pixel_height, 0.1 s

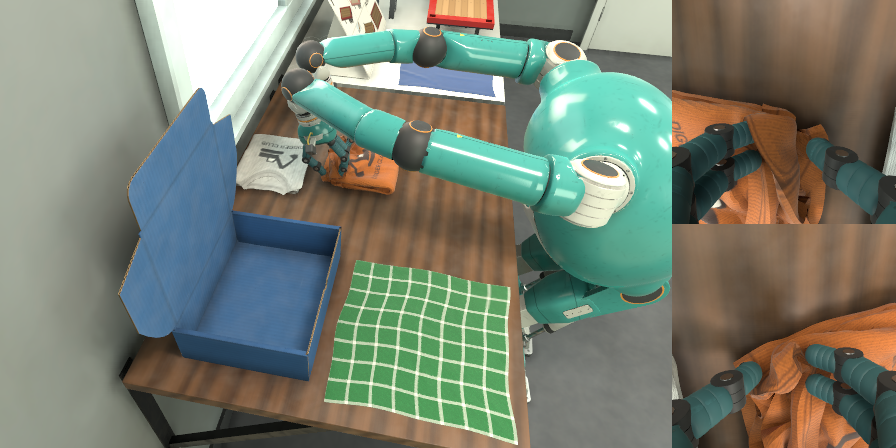R 19 780 1055, 30 95 -9, 94 -31 -16, 30, tips 0 -24 146, 12 23 147, -12 23 147. L -2 781 942, 30 95 -2, -93 30 19, 30, tips 0 24 146, 12 -23 147, -12 -23 147. Base. Camera 825, 1 72 70, 100 -1 0

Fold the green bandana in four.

R338138053501500503505t500497500i500504500m500504500 L330165053501500503505t500503500i500496500m500497500 B500500500
